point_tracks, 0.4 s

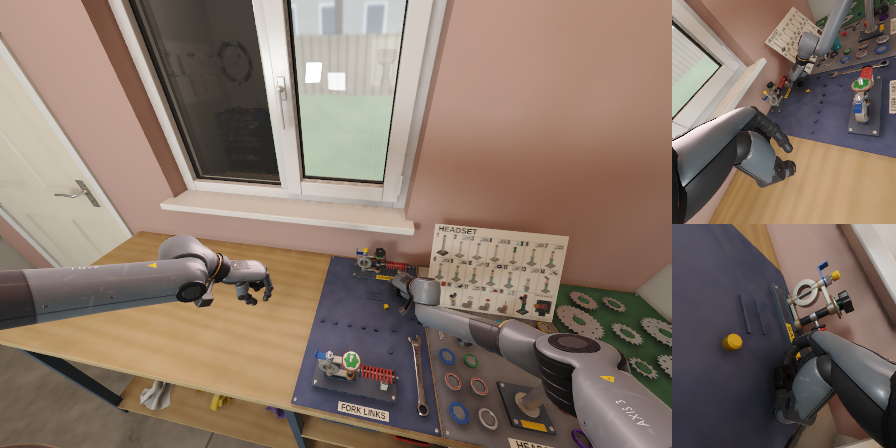R 255 268 866, 26 64 72, -47 -57 68, 17, tips 16 23 107, 26 69 109, 6 44 68, -13 40 60. L -201 192 586, 1 81 58, -78 37 -50, 3, tips 17 -32 123, 25 -60 125, 6 -44 75, -13 -40 66. Base. Camera 728, 0 -81 -58
0: (399.1, 278.0, 0.780)
1: (404.2, 296.2, 0.854)
2: (397.7, 288.7, 0.879)
3: (0.016, 0.023, 0.107)
4: (0.026, 0.069, 0.109)
5: (0.006, 0.044, 0.068)
6: (-0.013, 0.040, 0.060)
10: (247.2, 264.0, 0.516)
11: (253.8, 298.8, 0.580)
12: (262.3, 294.1, 0.592)
13: (0.017, -0.032, 0.123)
14: (0.025, -0.060, 0.125)
15: (0.006, -0.044, 0.075)
16: (-0.013, -0.040, 0.066)
base: (0.000, 0.000, 0.000)

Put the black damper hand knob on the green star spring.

0: (397.1, 277.6, 0.747)
1: (401.2, 295.0, 0.826)
2: (397.2, 290.3, 0.841)
3: (0.017, 0.029, 0.105)
4: (0.025, 0.062, 0.106)
5: (0.006, 0.044, 0.064)
6: (-0.013, 0.041, 0.058)
10: (247.1, 264.1, 0.516)
11: (253.6, 298.9, 0.580)
12: (262.3, 294.1, 0.591)
13: (0.017, -0.033, 0.123)
